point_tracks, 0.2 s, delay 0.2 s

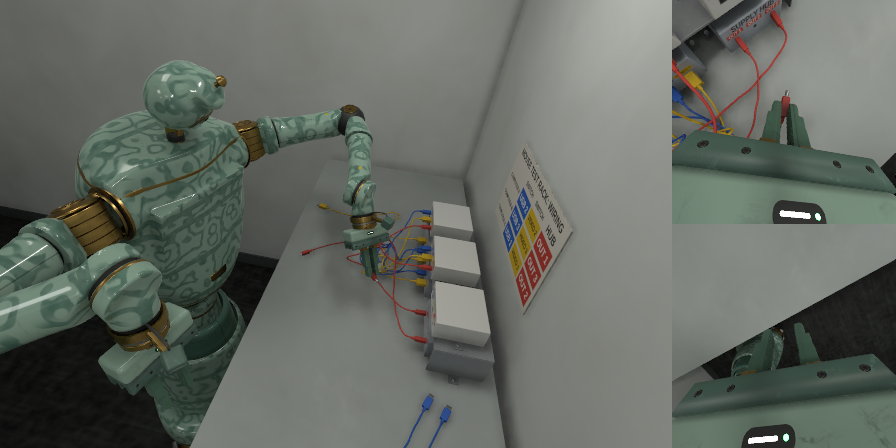R -241 244 547, 8 84 53, -46 51 -73, 30. L 95 124 967, 17 97 17, -88 22 -41, 10. Base. Camera 793, 7 -79 -60
0: (144.5, 331.8, 0.483)
1: (186.0, 373.4, 0.565)
2: (159.8, 401.1, 0.529)
10: (363.8, 225.9, 0.947)
11: (366.1, 271.6, 0.961)
12: (375.6, 268.4, 0.973)
base: (0.000, 0.000, 0.000)

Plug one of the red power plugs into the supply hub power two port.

0: (144.3, 332.1, 0.482)
1: (185.9, 373.5, 0.565)
2: (159.7, 401.3, 0.529)
10: (377.5, 250.1, 0.887)
11: (392.1, 292.5, 0.919)
12: (395.3, 287.6, 0.933)
